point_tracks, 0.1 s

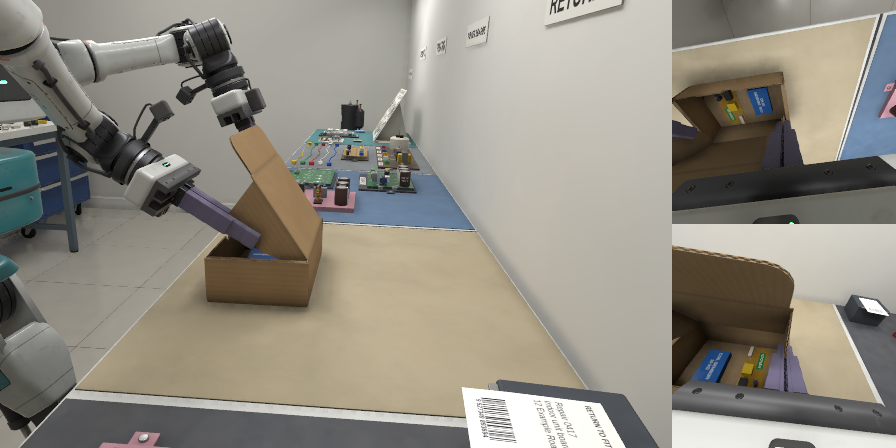R -123 18 711, 84 54 11, -6 29 -95, 2. L -119 -80 900, 37 89 25, 6 -29 96, 2. Base. Camera 332, 4 -96 -29
0: (177.3, 190.1, 0.698)
1: (251.5, 233.2, 0.722)
2: (248.0, 238.0, 0.701)
10: (242.0, 117.1, 0.871)
11: (270.8, 178.2, 0.911)
12: (268.5, 180.6, 0.890)
base: (0.000, 0.000, 0.000)

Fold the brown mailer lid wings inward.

0: (177.5, 191.5, 0.699)
1: (251.5, 234.7, 0.720)
2: (248.3, 239.0, 0.701)
10: (242.2, 117.0, 0.871)
11: (271.3, 177.4, 0.919)
12: (267.1, 181.8, 0.881)
